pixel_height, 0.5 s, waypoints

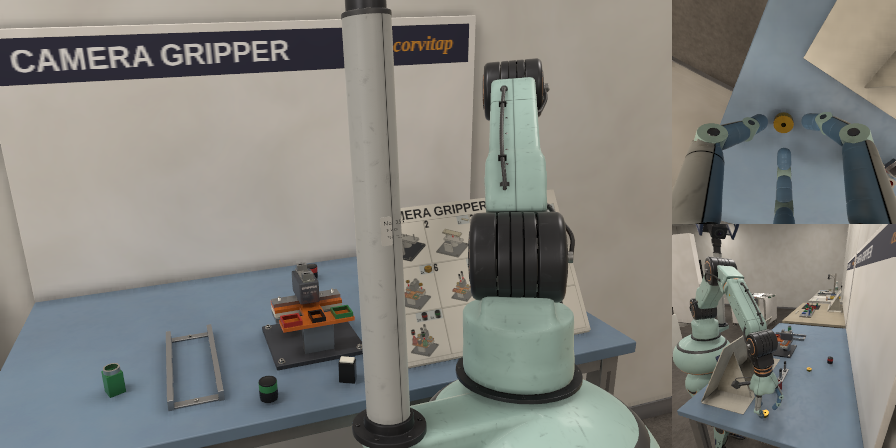R 397 536 1288, 1 100 0, -96 1 -28, 46, tips 0 -30 147, 27 16 147, -27 16 146. Base. Camera 574, -1 30 95, 100 4 0

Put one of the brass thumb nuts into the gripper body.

R506277015500499500483t500509500i493495500m507496500 B500500500
